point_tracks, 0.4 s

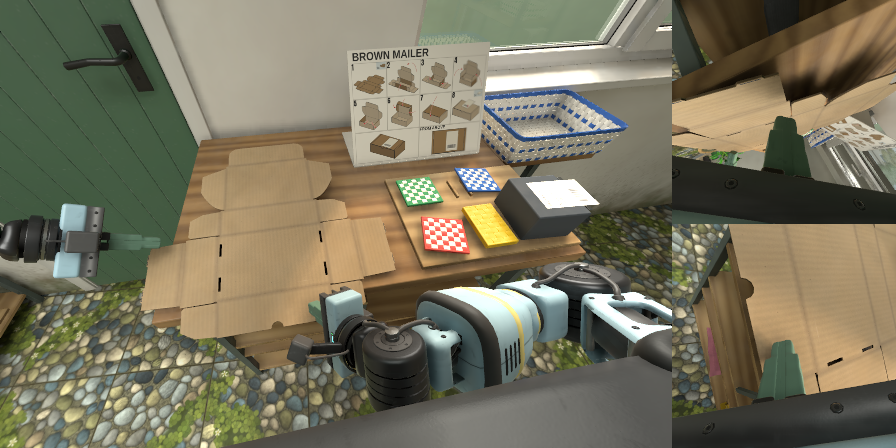R -36 152 472, -49 -4 87, -11 -99 -11, 0. L -342 35 489, 69 9 72, 8 -100 5, 0. Base. Head -10 50. Camera 472, 0 -64 -77
0: (351.6, 335.3, 0.367)
1: (315.8, 312.8, 0.473)
2: (314.4, 302.2, 0.471)
10: (57.6, 238.7, 0.402)
11: (151.6, 236.3, 0.489)
12: (150.4, 247.1, 0.488)
base: (0.000, 0.000, 0.000)
head: (-0.179, 0.881)

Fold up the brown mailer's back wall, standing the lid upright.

0: (353.4, 331.9, 0.375)
1: (317.7, 311.1, 0.481)
2: (316.4, 300.4, 0.479)
10: (83.0, 210.8, 0.475)
11: (159.9, 198.0, 0.551)
12: (162.2, 207.1, 0.549)
head: (-0.177, 0.878)
